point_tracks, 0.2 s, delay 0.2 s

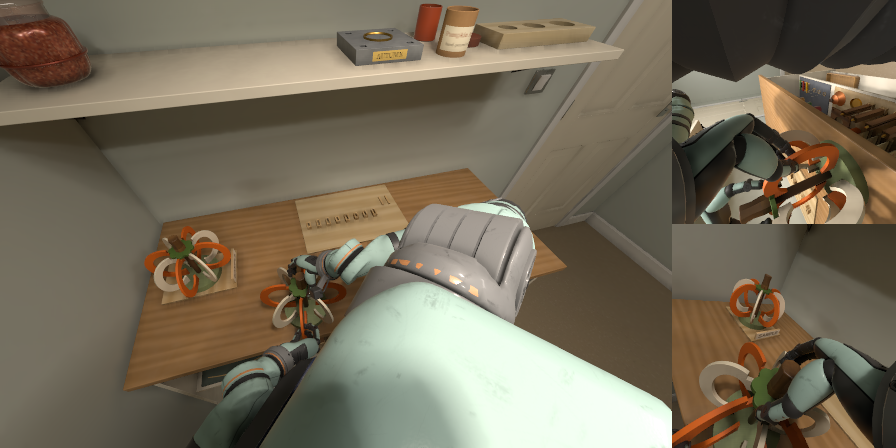R -91 150 639, -29 75 60, -65 -61 46, 61, tips 13 2 105, 18 76 105, 3 76 105. L -77 262 606, -15 -10 98, -98 12 -14, 1, tips 11 -30 105, 17 -44 105, 1 -43 105. Base. Head -57 49. Camera 746, 0 -65 -76
0: (310.0, 249.6, 0.567)
1: (308.9, 293.6, 0.620)
2: (290.4, 270.8, 0.657)
3: (0.013, 0.002, 0.105)
4: (0.018, 0.076, 0.105)
5: (0.003, 0.076, 0.105)
10: (305.0, 363.7, 0.488)
11: (299.0, 332.1, 0.605)
12: (307.8, 330.5, 0.608)
13: (0.011, -0.030, 0.105)
14: (0.017, -0.044, 0.105)
15: (0.001, -0.043, 0.105)
base: (0.000, 0.000, 0.000)
head: (-0.994, 0.855)

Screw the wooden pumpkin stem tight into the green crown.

0: (310.5, 251.5, 0.572)
1: (308.9, 294.9, 0.625)
2: (290.8, 271.9, 0.662)
5: (0.003, 0.077, 0.106)
10: (304.9, 363.6, 0.489)
11: (299.2, 332.0, 0.605)
12: (307.4, 330.4, 0.608)
13: (0.014, -0.046, 0.099)
14: (0.017, -0.039, 0.103)
15: (0.004, -0.033, 0.100)
